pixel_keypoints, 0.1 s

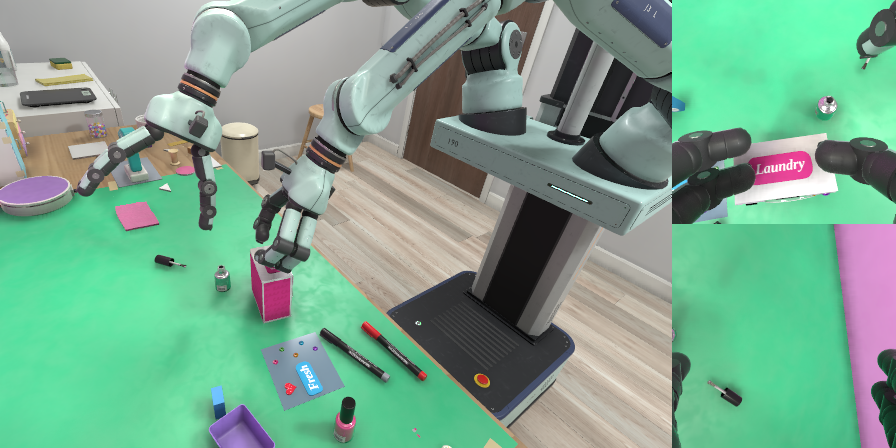R -295 -36 610, -43 90 9, -76 -30 -57, 152, tips 0 -92 176, 15 90 178, -15 90 178. L -122 45 636, -56 79 26, -33 -50 80, 47, tips 0 35 159, 15 -34 160, -15 -34 160. Camera 515, 8 -83 -55

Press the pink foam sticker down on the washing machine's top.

R346363500t500501501i500500500m500500500 L465452500424522503431557497t500501500i500500500m500500500
